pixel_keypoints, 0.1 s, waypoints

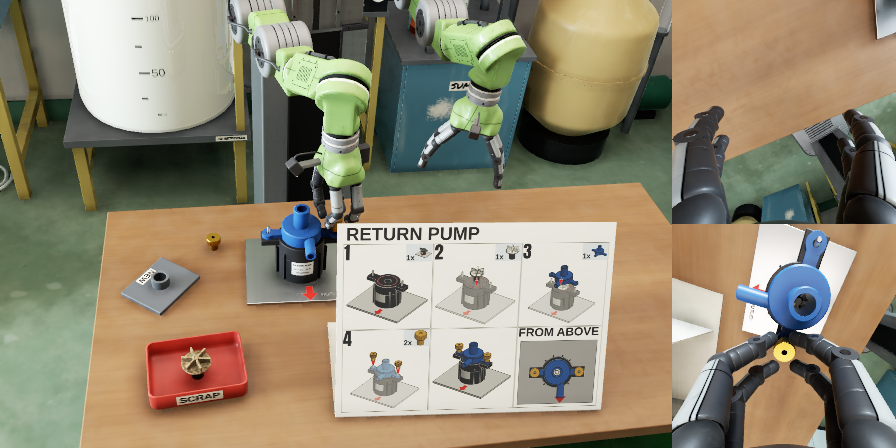R -1 -17 1299, -5 75 66, -41 -62 67, 11, tips 19 -14 147, 18 14 147, -18 14 146, -18 -14 146. L 242 -109 1439, -15 78 60, -96 -27 11, 126, tips 18 74 147, 18 -74 147, -18 -74 147, -18 74 147. Base. Camera 1833, 5 -75 -65

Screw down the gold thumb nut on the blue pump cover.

R502404503507493505490481500t500500500i500500500m500500500r500500500 L640334500 B500500500
